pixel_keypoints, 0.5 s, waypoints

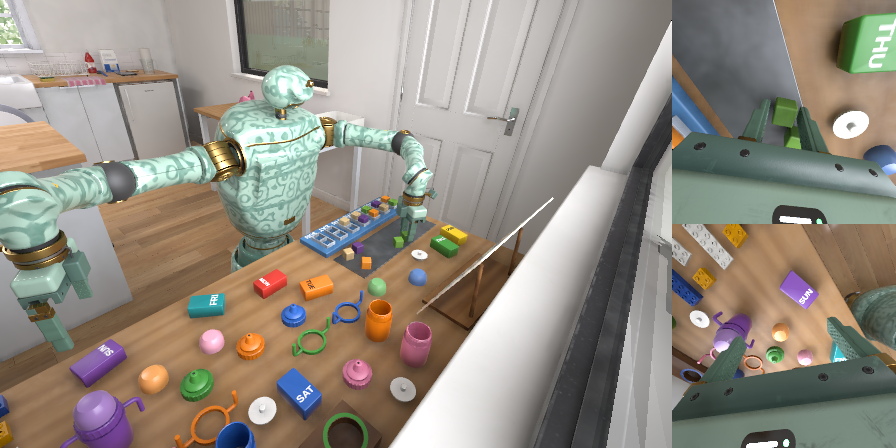R -439 154 546, -3 86 51, -35 -49 80, 110. L 239 34 1098, -4 86 51, 28 50 -82, 38. Base. Camera 1411, 4 -86 -51

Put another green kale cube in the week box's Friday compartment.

L576460493572513500567504487 B500500500
